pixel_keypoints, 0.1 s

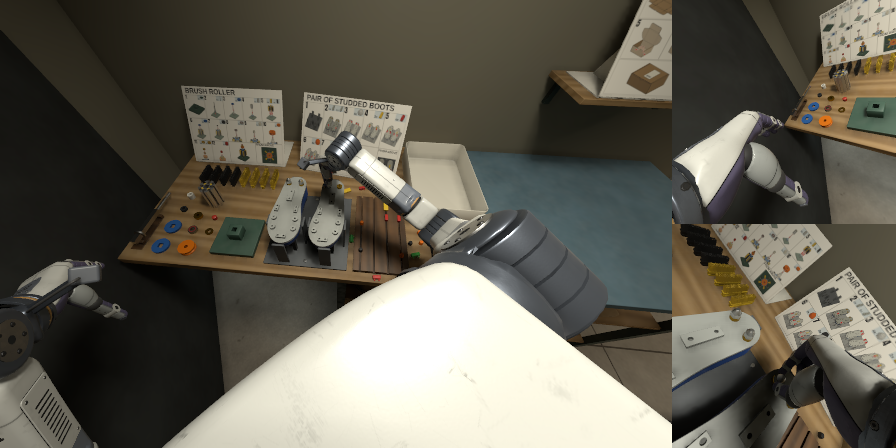R -31 -143 769, 0 58 81, -34 -76 55, 4, tips 15 33 124, 16 59 126, 6 45 63, -10 43 56, -22 42 51. L -437 126 426, -5 41 91, 69 67 -27, 96, tips 15 12 123, 21 -106 124, 4 -106 125, -13 -107 122, -28 -104 102. Base. Head -40 54. Camera 673, 0 -58 -81

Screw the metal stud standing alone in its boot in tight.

R489394501490439504490435497t503513496i502486495r500500500l500500500 L197580499 B500500500
